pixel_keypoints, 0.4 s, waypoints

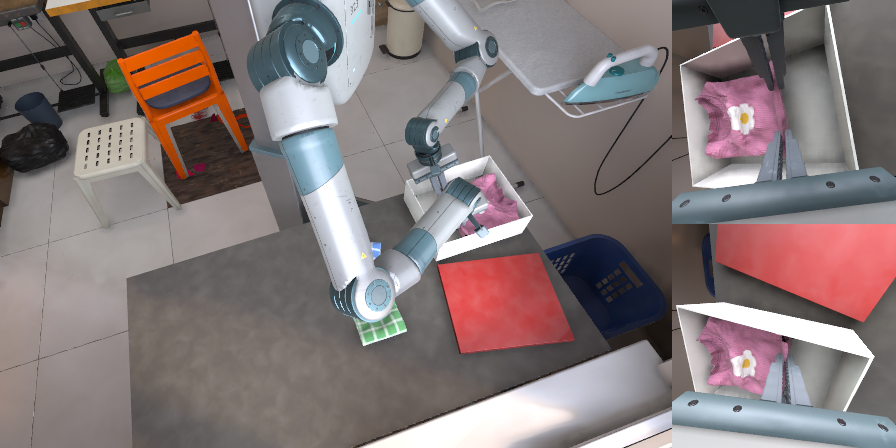R 355 -4 1148, 27 23 94, -89 44 15, 6. L 324 -85 1202, 40 58 71, -89 43 15, 6. Base. Camera 1048, -7 -53 -85

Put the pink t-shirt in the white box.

R617484502615500504609504501 L592420501591466502602459504 B500500500
